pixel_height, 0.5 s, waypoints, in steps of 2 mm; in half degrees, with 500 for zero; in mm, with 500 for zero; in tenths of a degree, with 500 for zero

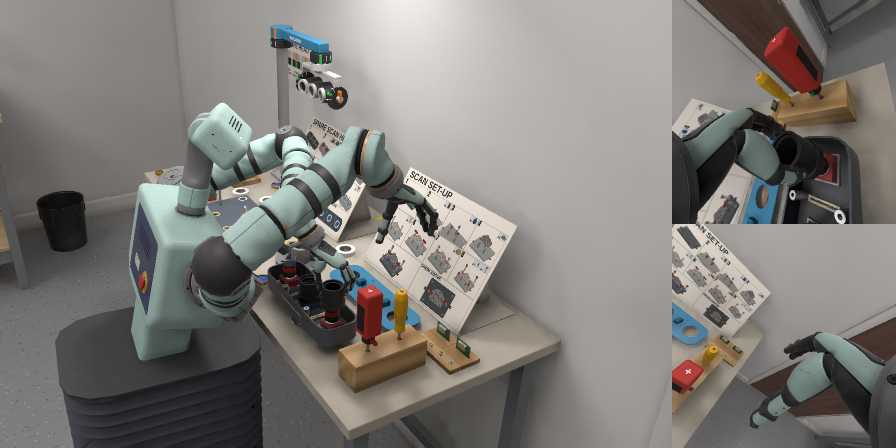R 130 541 1023, 0 100 1, 91 0 41, 81, tips 13 -10 103, 18 89 104, 3 90 105. L 1 793 1227, 0 100 0, -97 0 26, 45, tips 12 -11 105, 18 -69 105, 3 -69 106. Base. Camera 1746, 1 46 89, 100 -1 0

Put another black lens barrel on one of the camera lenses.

R404233602t500500500i500500500m500500500 L331290473502500500485t502478496i499514498m501507499 B500500500
